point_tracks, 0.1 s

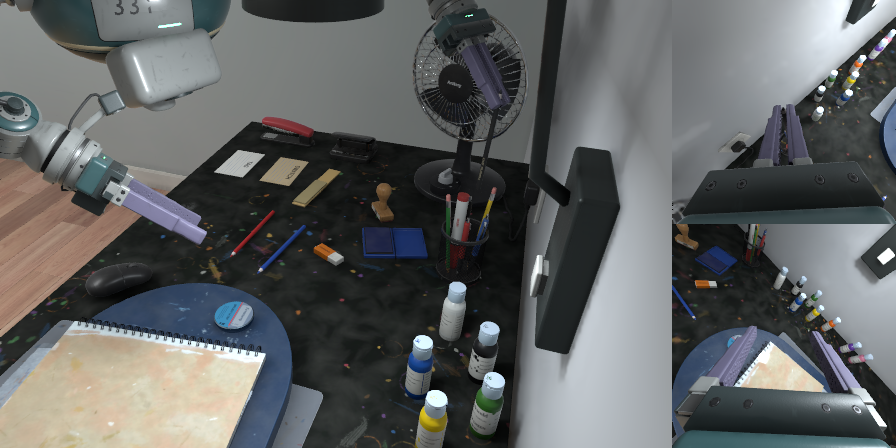R -180 2 688, 79 49 37, 30 21 -93, 80. L 240 -185 813, 40 91 -12, -84 31 -45, 6. Camera 642, 1 -83 -56
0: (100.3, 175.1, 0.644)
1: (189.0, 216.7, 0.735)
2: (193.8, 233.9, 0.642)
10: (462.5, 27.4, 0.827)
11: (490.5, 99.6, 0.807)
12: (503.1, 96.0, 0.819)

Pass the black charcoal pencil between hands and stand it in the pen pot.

0: (100.4, 175.3, 0.644)
1: (189.1, 216.9, 0.735)
2: (193.9, 234.1, 0.642)
10: (461.8, 45.3, 0.843)
11: (490.2, 116.2, 0.824)
12: (499.8, 113.4, 0.833)
